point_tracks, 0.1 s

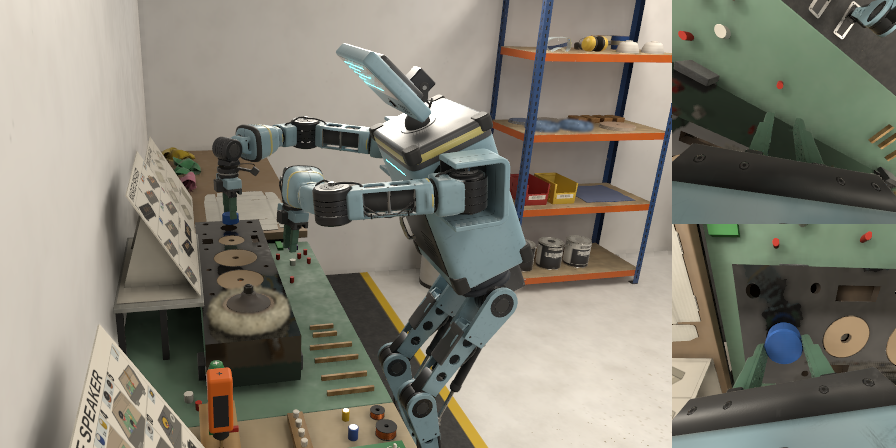R -339 -36 1982, -1 94 33, 47 30 -83, 48. L -139 67 1865, -11 95 30, 54 31 -78, 28. Base. Camera 835, 3 -94 -34
0: (227.5, 175.5, 1.942)
1: (225.7, 208.8, 2.011)
2: (232.8, 214.9, 1.954)
10: (292.2, 207.1, 1.828)
11: (292.7, 247.9, 1.846)
12: (285.1, 242.5, 1.883)
base: (0.000, 0.000, 0.000)

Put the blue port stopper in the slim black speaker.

0: (225.9, 177.7, 1.946)
1: (224.3, 211.1, 2.011)
2: (230.3, 216.6, 1.963)
10: (296.5, 218.4, 1.864)
11: (294.5, 258.5, 1.878)
12: (287.8, 252.7, 1.917)
